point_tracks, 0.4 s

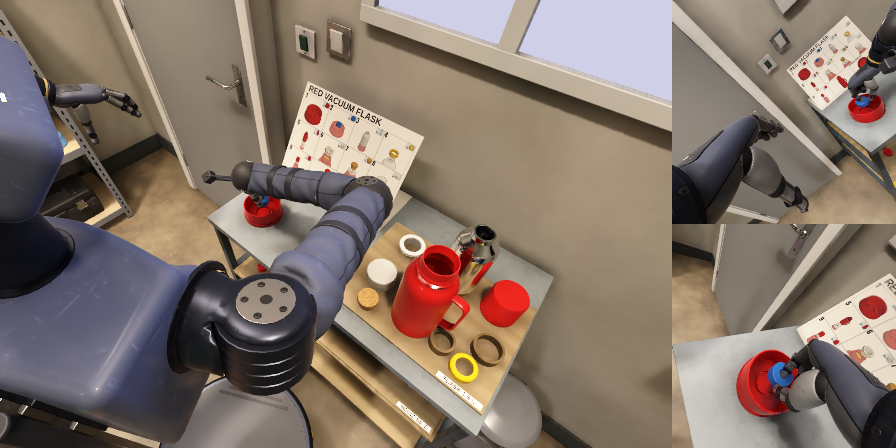R -222 -67 1008, -4 63 77, 5 -77 63, 1, tips 16 36 124, 16 60 125, 7 43 67, -10 42 60, -22 40 54. L -549 -245 856, 16 48 86, -72 65 -23, 96, tips 15 12 123, 21 -106 124, 4 -106 125, -13 -107 122, -28 -104 102. Camera 817, 3 -63 -78
0: (253.5, 169.4, 0.915)
1: (258.9, 202.8, 1.002)
2: (260.2, 197.5, 1.015)
3: (0.016, 0.036, 0.124)
4: (0.016, 0.060, 0.125)
5: (0.007, 0.043, 0.067)
6: (-0.010, 0.042, 0.060)
7: (-0.022, 0.040, 0.054)
10: (75.8, 85.1, 0.752)
11: (94.4, 138.7, 0.843)
12: (134.8, 111.4, 0.869)
13: (0.015, 0.012, 0.123)
14: (0.021, -0.106, 0.124)
15: (0.004, -0.106, 0.125)
16: (-0.013, -0.107, 0.122)
17: (-0.028, -0.104, 0.102)

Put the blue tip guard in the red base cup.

0: (255.3, 175.6, 0.933)
1: (260.5, 207.7, 1.020)
2: (261.7, 202.8, 1.032)
3: (0.016, 0.039, 0.123)
4: (0.016, 0.057, 0.124)
5: (0.007, 0.044, 0.067)
6: (-0.010, 0.042, 0.059)
7: (-0.021, 0.040, 0.054)
10: (75.9, 85.1, 0.752)
11: (94.4, 138.7, 0.843)
12: (134.9, 111.4, 0.869)
